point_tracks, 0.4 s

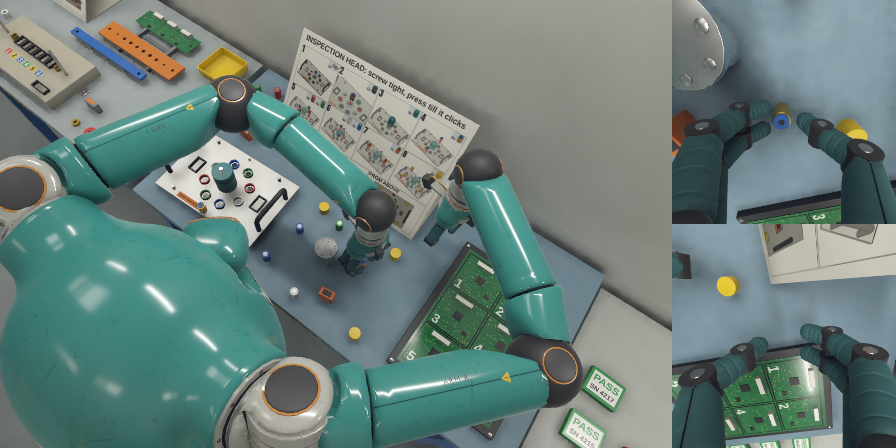R 219 17 882, -2 43 90, 70 -63 32, 30, tips 0 -24 145, 12 23 147, -12 23 147. L 61 81 926, -2 44 90, 86 -45 24, 23, tips 0 21 146, 12 -20 147, -12 -20 147. Base. Camera 897, 2 -43 -90
0: (456.7, 204.1, 0.773)
1: (433.0, 238.9, 0.874)
2: (448.0, 223.6, 0.889)
3: (0.000, -0.024, 0.145)
4: (0.012, 0.023, 0.147)
5: (-0.012, 0.023, 0.147)
10: (367.9, 237.7, 0.818)
11: (371.1, 255.4, 0.931)
12: (354.4, 264.9, 0.920)
13: (0.000, 0.021, 0.146)
14: (0.012, -0.020, 0.147)
15: (-0.012, -0.020, 0.147)
base: (0.000, 0.000, 0.000)

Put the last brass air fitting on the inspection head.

0: (456.7, 204.2, 0.773)
1: (433.0, 239.0, 0.874)
2: (447.9, 223.7, 0.889)
3: (0.000, -0.023, 0.145)
5: (-0.012, 0.023, 0.146)
10: (367.7, 238.3, 0.821)
11: (368.0, 257.5, 0.932)
12: (357.3, 263.6, 0.925)
13: (0.000, 0.013, 0.146)
14: (0.012, -0.011, 0.147)
15: (-0.012, -0.012, 0.147)
